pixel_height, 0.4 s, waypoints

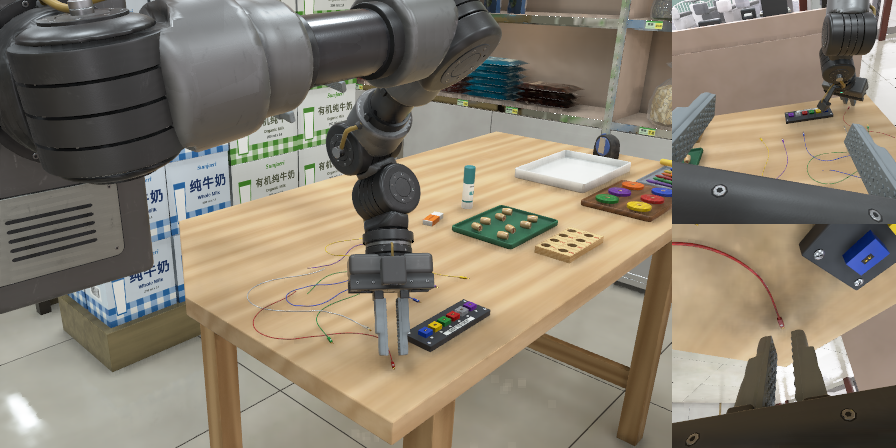R 77 450 725, 3 83 -56, 100 0 6, 14. L -37 200 1140, 65 16 -74, -74 34 -58, 110. Camera 479, 0 36 93, 100 0 0

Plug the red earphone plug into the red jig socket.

R392358012498500500500 L314099279500500500500
